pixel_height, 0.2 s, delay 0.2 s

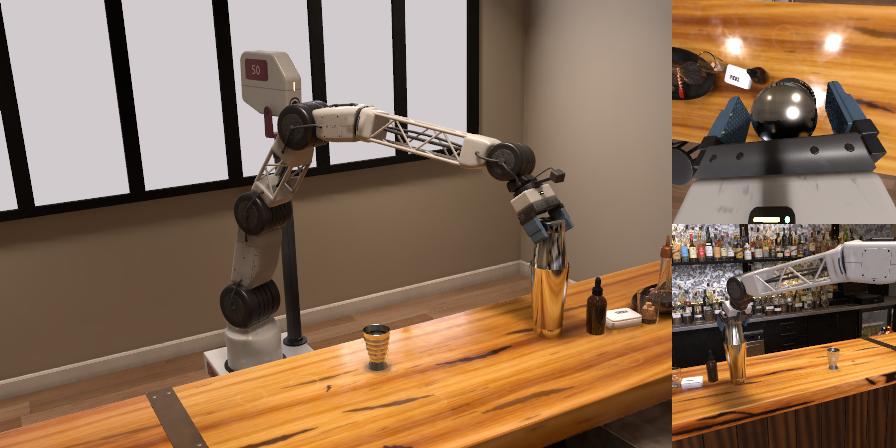R 471 465 1525, 40 79 -46, -76 0 -66, 94. Camera 719, -1 27 96, 100 5 0

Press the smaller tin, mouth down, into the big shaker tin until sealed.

R534202314
